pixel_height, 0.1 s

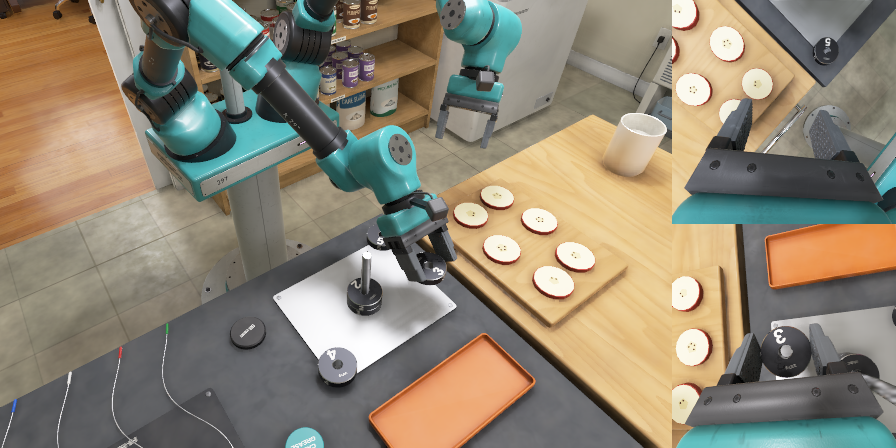R 152 592 502, 42 72 -56, -80 0 -60, 59. L 234 515 744, -21 84 -51, -93 0 38, 72. Camera 676, 0 71 71, 100 0 0

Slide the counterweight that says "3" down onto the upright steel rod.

R416247126500501500488 L461136161
